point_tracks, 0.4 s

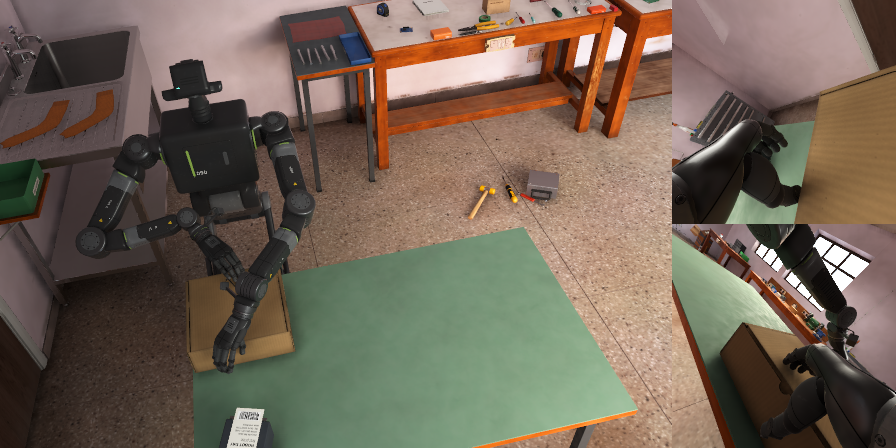R -334 155 1930, 34 86 38, 64 9 -76, 90, tips 15 -5 124, 21 99 125, 4 99 125, -13 100 121, -28 99 105. L -295 382 1688, 8 86 51, 63 -44 64, 61, tips 15 -9 125, 21 -85 126, 4 -85 125, -13 -85 121, -28 -87 109. Base. Camera 1499, -8 -73 -68
0: (216.7, 239.3, 1.884)
1: (223.8, 268.1, 1.972)
2: (240.9, 273.1, 1.888)
3: (0.015, -0.005, 0.124)
4: (0.021, 0.099, 0.125)
5: (0.004, 0.099, 0.125)
6: (-0.013, 0.100, 0.121)
7: (-0.028, 0.099, 0.105)
10: (223.6, 325.0, 1.628)
11: (241.5, 349.4, 1.714)
12: (220.4, 366.0, 1.662)
13: (0.015, -0.009, 0.125)
14: (0.021, -0.085, 0.126)
15: (0.004, -0.085, 0.125)
16: (-0.013, -0.085, 0.121)
17: (-0.028, -0.087, 0.109)
base: (0.000, 0.000, 0.000)

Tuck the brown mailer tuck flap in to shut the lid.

0: (217.3, 241.0, 1.889)
1: (224.3, 269.7, 1.977)
2: (241.4, 274.8, 1.894)
6: (-0.013, 0.099, 0.122)
7: (-0.028, 0.100, 0.105)
10: (223.6, 325.0, 1.627)
11: (241.6, 349.4, 1.714)
12: (220.4, 366.1, 1.662)
13: (0.016, -0.009, 0.125)
17: (-0.027, -0.086, 0.109)
